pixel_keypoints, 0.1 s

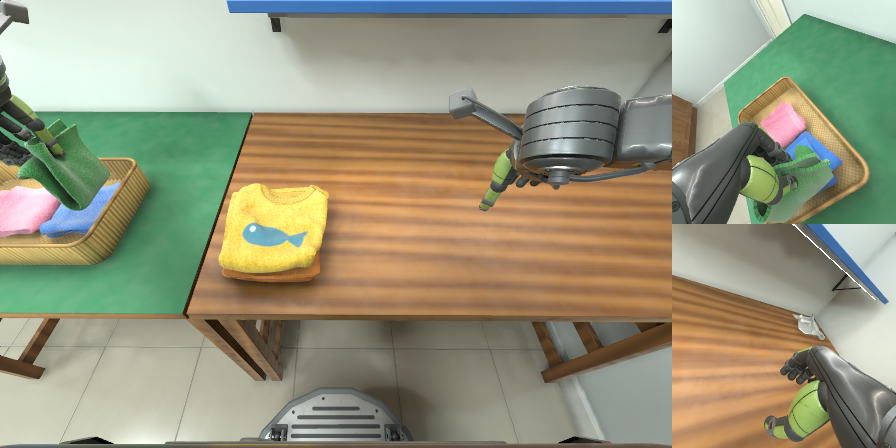R 263 -58 472, 1 52 86, 64 -66 39, 60, tips 15 9 124, 21 84 125, 4 84 125, -12 85 122, -27 87 109. L -510 -128 506, 20 57 80, 98 -9 -18, 8, tips 15 -29 125, 22 -52 126, 3 -51 127, -13 -48 122, -28 -49 109. Base. Head 0 52. Camera 487, 0 -62 -78

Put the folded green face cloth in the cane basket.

R702359500647471498669423502t500499500i500500500m500500500r500500500 L142311535221400530213402527t506454477i496527486m502515491r500501500l500500500 B500500500 E501500
